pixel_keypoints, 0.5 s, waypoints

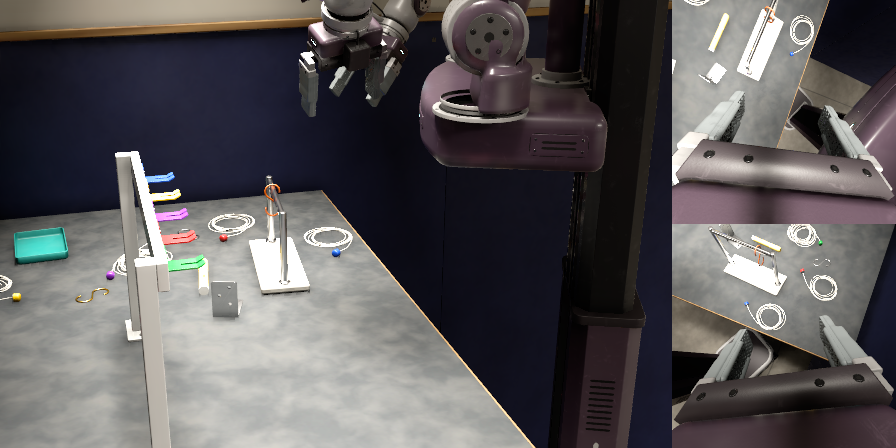R 36 -251 1756, -50 85 -17, -72 -29 63, 85. L 7 -188 1349, -5 69 72, 89 -29 34, 94. Base. Camera 1532, -1 -94 -35

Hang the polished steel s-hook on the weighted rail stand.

R483316485447391489429372491 L509205500
